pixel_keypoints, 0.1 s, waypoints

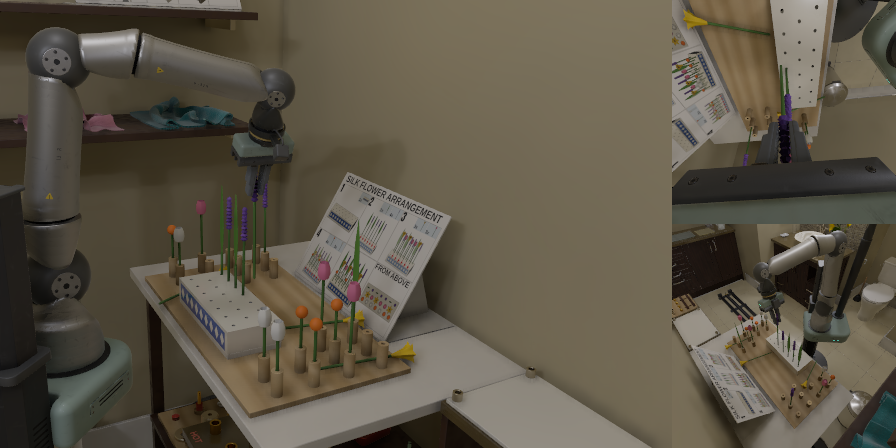R -163 -72 1340, -23 77 59, -86 12 -49, 13. Camera 670, 4 -95 -31

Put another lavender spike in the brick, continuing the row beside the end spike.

R425391494421465492409468495
